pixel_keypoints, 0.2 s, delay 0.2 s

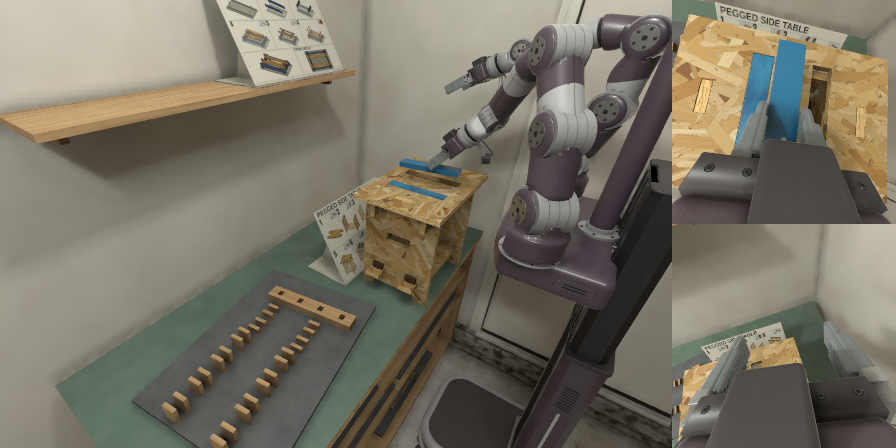R 410 -463 1162, -58 13 81, 73 -35 58, 94. L 318 -199 1112, -51 42 75, 62 -43 66, 39. Base. Camera 1678, 0 -85 -52

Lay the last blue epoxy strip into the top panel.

R653269503611298503628292503 L626373501600403498594410504 B461466499
